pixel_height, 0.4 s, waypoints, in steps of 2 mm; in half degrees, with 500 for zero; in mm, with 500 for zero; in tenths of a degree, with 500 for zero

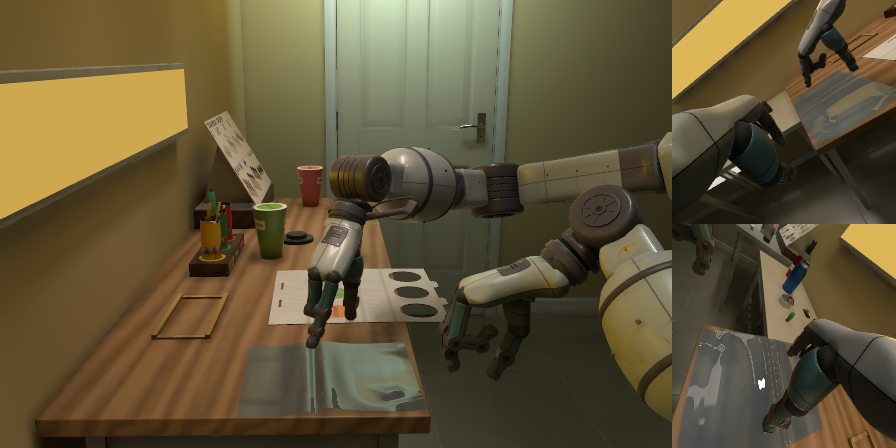R -9 424 993, -6 100 1, -47 -2 -88, 76, tips 21 -8 153, 21 123 155, 8 54 93. L 185 404 810, -20 98 -1, 98 20 0, 20, tips 21 -30 154, 23 -86 155, 9 -54 93. Base. Camera 1359, 0 25 97, 100 1 0

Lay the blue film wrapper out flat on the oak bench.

R317329465501459503509t501494498i501506498m500500499 L474361477500500500499t500500500i500500500m500500499 B500500500
